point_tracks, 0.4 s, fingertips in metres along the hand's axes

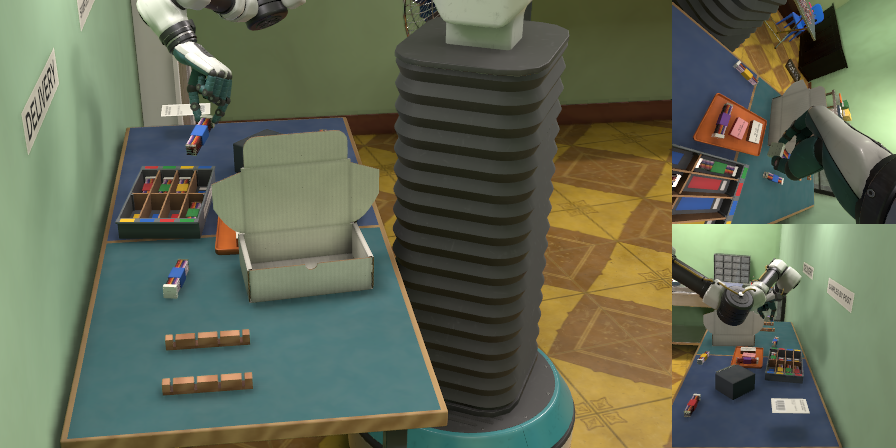R -241 -205 1843, -8 99 11, 97 10 -21, 10, tips 15 27 124, 16 59 125, 6 45 63, -10 43 56, -22 42 51. Base. Camera 881, -1 -89 -46
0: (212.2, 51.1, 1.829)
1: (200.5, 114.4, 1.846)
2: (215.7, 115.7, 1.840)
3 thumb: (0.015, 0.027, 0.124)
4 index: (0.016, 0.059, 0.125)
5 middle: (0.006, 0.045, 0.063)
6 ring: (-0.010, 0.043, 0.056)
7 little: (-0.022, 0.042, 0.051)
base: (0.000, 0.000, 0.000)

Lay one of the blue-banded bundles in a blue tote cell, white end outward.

0: (203.2, 67.3, 1.928)
1: (198.8, 127.7, 1.951)
2: (208.5, 127.9, 1.949)
3 thumb: (0.018, 0.050, 0.117)
4 index: (0.019, 0.040, 0.117)
7 little: (-0.021, 0.042, 0.051)
